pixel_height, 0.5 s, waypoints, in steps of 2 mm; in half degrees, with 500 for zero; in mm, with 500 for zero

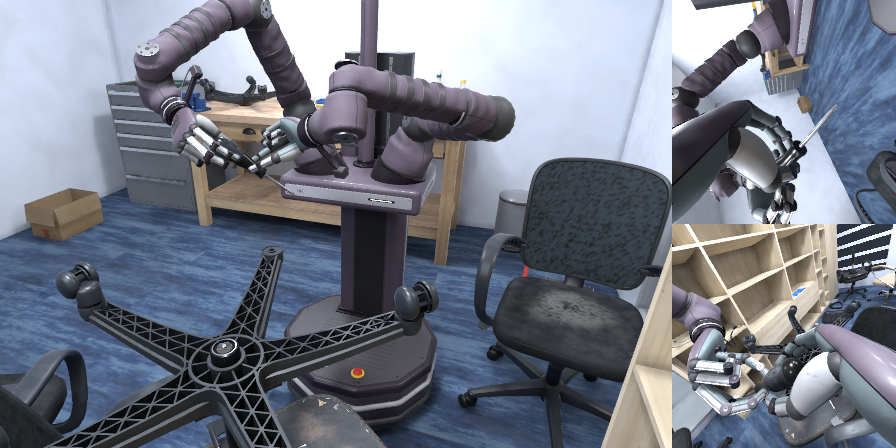R -211 244 892, 80 59 -2, -3 0 -100, 44, tips 15 12 140, 24 71 141, 6 72 141, -9 32 70, -22 32 63. L -171 266 894, -88 47 1, -1 0 -100, 15, tips 17 -25 139, 25 -53 141, 7 -55 140, -9 -36 58, -23 -36 52. Camera 1370, 0 41 91, 100 0 0

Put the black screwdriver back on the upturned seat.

R234155563500500500473t500508500i500490500m500490500r500500500l500500499 L254164552500500500486t503468489i496516492m499517490r500500500l500501500
